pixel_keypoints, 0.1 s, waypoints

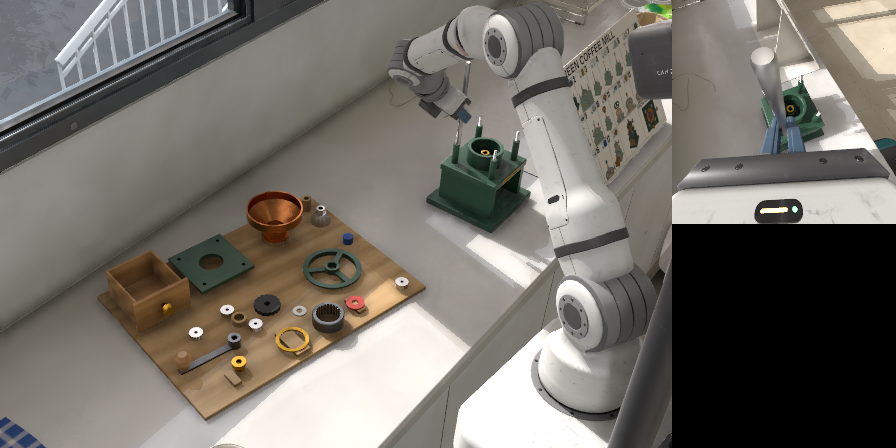R 256 -223 1834, 54 34 77, 57 54 -63, 9. Base. Camera 1233, 2 -77 -64

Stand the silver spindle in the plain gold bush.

R613306511635341509642348512 B500500500
